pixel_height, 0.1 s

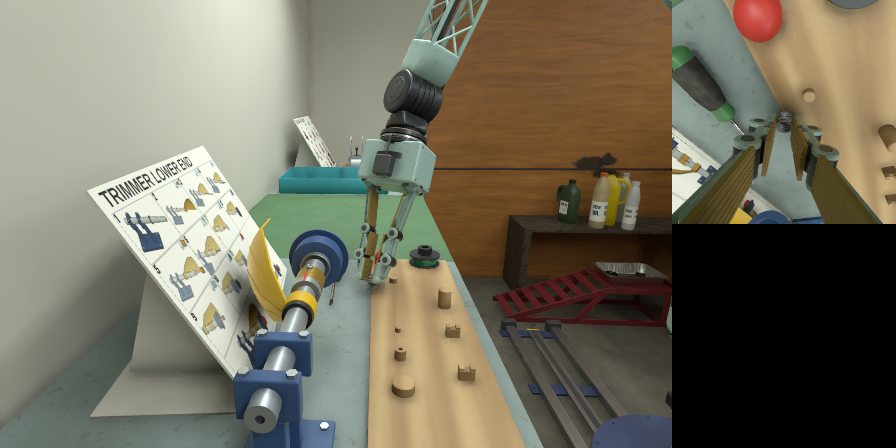R 65 306 736, -24 91 -35, 82 0 -58, 20. Base. Camera 347, 0 28 96, 100 1 0

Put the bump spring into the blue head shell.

R372267045499501499490 B500500500
